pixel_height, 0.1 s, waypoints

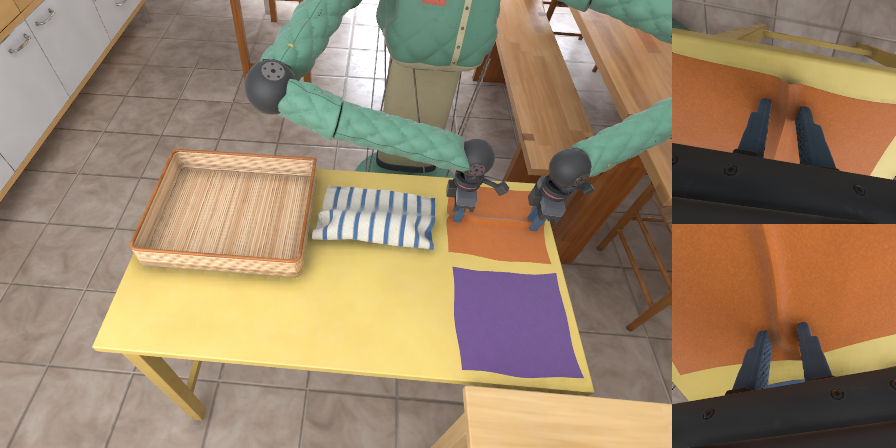R 341 929 741, 3 100 -1, -15 0 -99, 27. L 542 929 712, -3 100 0, -15 0 -99, 26. Base. Camera 943, 1 80 60, 100 -1 0

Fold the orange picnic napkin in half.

R457212010500499500493 L532220010500500500491 B500500500
